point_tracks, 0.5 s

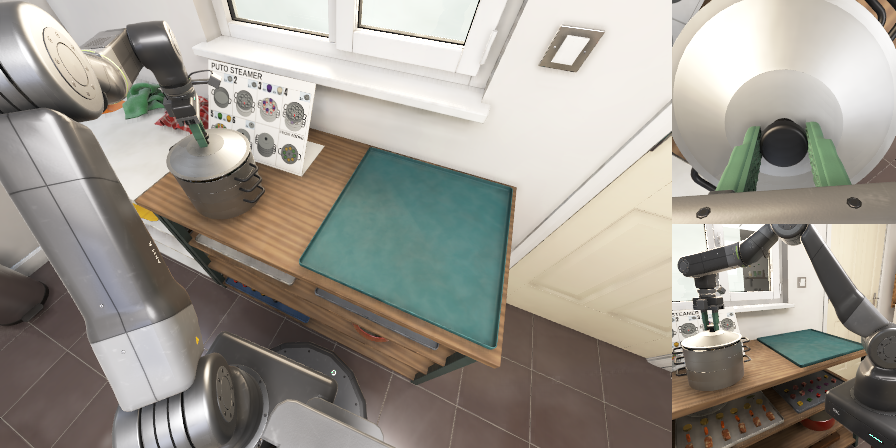R -367 -236 721, 0 59 81, 31 77 -56, 35. Base. Camera 1446, 0 -59 -81
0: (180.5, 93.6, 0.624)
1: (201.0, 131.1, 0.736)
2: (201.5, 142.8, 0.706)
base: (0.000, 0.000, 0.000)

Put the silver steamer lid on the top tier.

0: (182.7, 97.7, 0.632)
1: (202.7, 137.8, 0.735)
2: (202.9, 142.1, 0.723)
